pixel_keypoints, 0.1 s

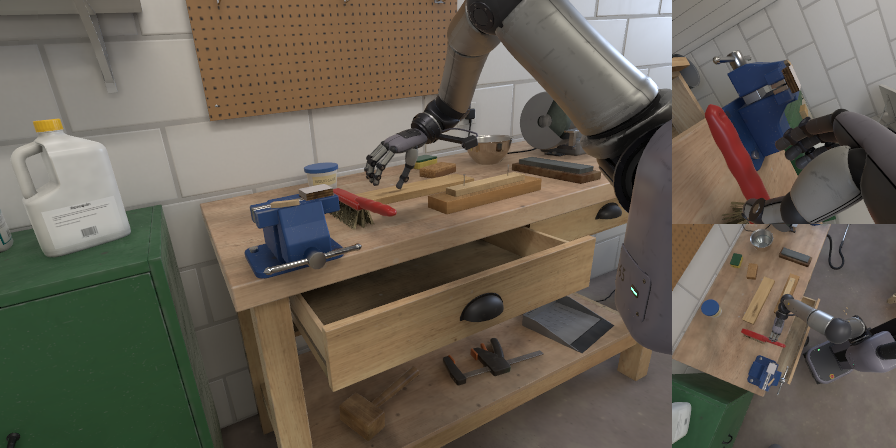R 105 -85 755, -31 88 35, -83 -8 -55, 51, tips 13 8 104, 18 71 105, 3 71 105, -10 71 102. Camera 1176, -10 -94 -34

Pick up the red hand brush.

R571358501558449492533439499t500500500i500500500m500500500r500500500
